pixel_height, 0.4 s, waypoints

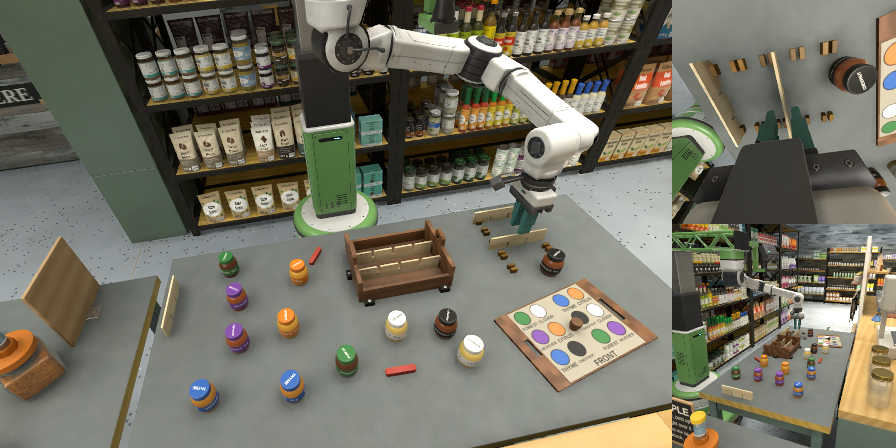R 417 618 667, 0 100 0, 18 0 -98, 22. Base. Camera 689, -4 66 75, 100 7 0

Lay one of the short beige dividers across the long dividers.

R516235034500500500478
